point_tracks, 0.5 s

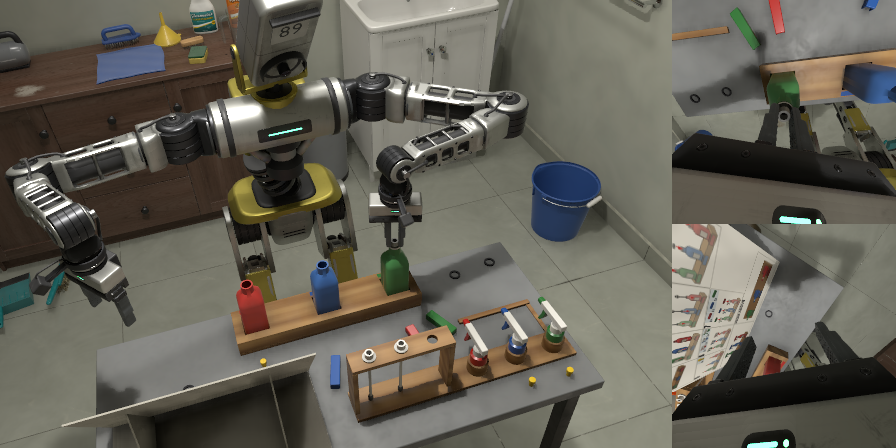R -417 158 1095, 7 74 66, -84 -32 44, 84. L 131 36 1312, 6 74 67, -100 1 7, 16. Base. Camera 1101, -6 -74 -67
0: (88.3, 262.7, 1.015)
1: (129.9, 318.7, 1.072)
2: (92.4, 297.4, 1.118)
10: (394.1, 197.8, 1.232)
11: (385.7, 239.5, 1.313)
12: (401.9, 239.3, 1.310)
base: (0.000, 0.000, 0.000)

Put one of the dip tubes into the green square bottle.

0: (88.5, 262.7, 1.015)
1: (129.9, 318.7, 1.072)
2: (92.4, 297.5, 1.118)
10: (394.1, 197.7, 1.231)
11: (378.4, 239.5, 1.314)
12: (409.0, 239.1, 1.309)
